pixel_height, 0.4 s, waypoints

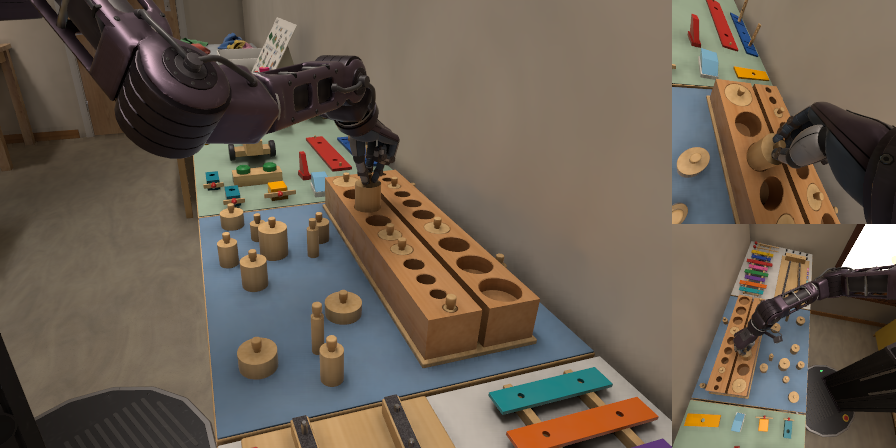R 52 298 765, 1 100 2, 60 -2 80, 3, tips 12 32 105, 20 49 106, 5 47 105, -8 35 47, -18 35 43. Base. Camera 423, 0 45 89, 100 1 0

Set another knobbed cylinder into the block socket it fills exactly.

R367182114500500500497t502512496i498492497m501497499r500501500l500500500 B500500500
